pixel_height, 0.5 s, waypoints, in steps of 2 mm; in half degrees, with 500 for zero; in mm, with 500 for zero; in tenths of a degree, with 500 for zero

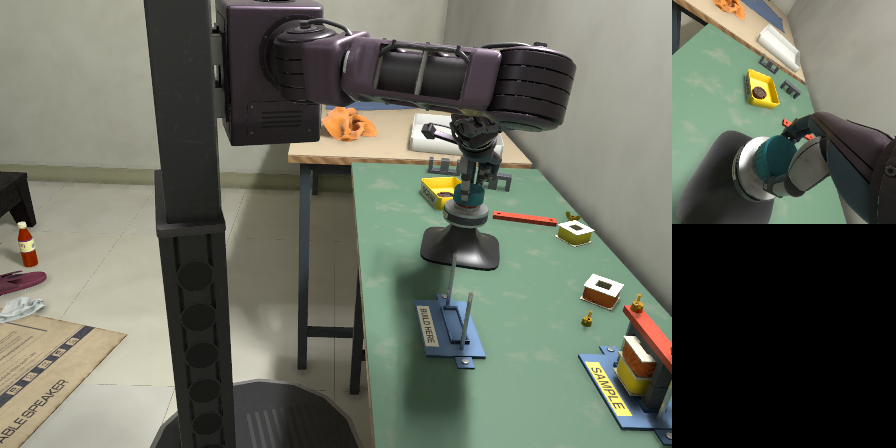R 272 413 993, 0 100 0, 48 0 88, 50, tips 12 9 104, 20 72 105, 5 72 105, -8 35 48, -18 35 43. Base. Camera 1338, 2 44 90, 100 -4 0

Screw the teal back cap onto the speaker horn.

R466197456500500500485t503524496i499488499m501487498r499501499l500500500
